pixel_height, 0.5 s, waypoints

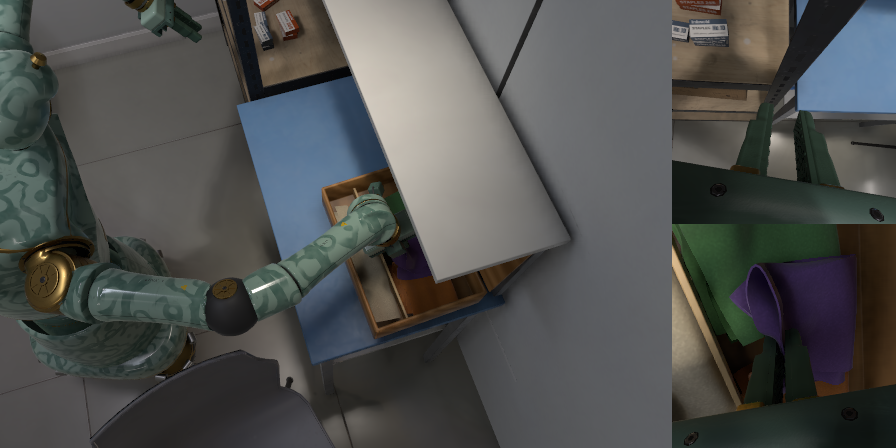R 139 1096 425, 37 92 14, 86 -39 32, 5. L -309 942 863, 60 80 3, 12 -5 -99, 19. Base. Camera 1144, 0 92 40, 100 0 0

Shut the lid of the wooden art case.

R400243048500500500521 L194031202 B500500500
